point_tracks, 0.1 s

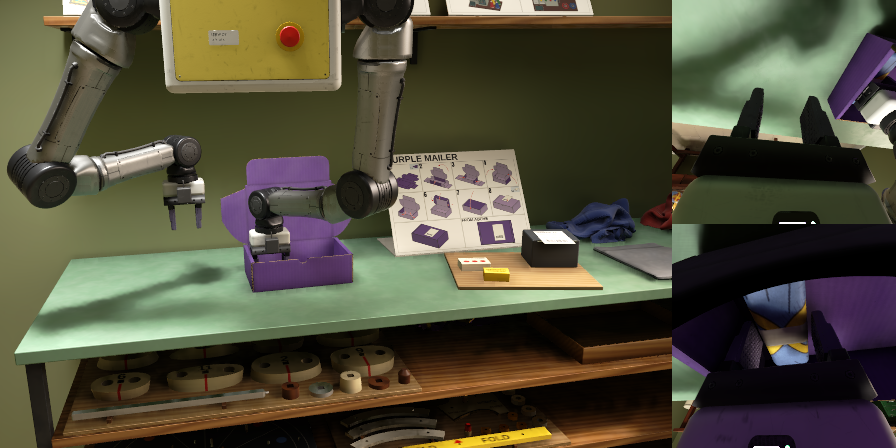R -164 116 1607, 1 97 25, 97 -8 24, 62. L -360 -3 1536, 2 97 25, 97 -8 24, 47. Base. Camera 534, -1 -97 -25
0: (267.9, 222.9, 1.577)
1: (253.5, 270.7, 1.597)
2: (286.0, 267.7, 1.616)
10: (181.4, 172.4, 1.506)
11: (199.4, 220.7, 1.544)
12: (170.8, 222.8, 1.528)
base: (0.000, 0.000, 0.000)

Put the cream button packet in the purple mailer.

0: (267.4, 206.1, 1.564)
1: (252.9, 254.6, 1.584)
2: (285.6, 251.7, 1.603)
10: (181.5, 172.3, 1.506)
11: (199.4, 220.7, 1.544)
12: (170.8, 222.8, 1.528)
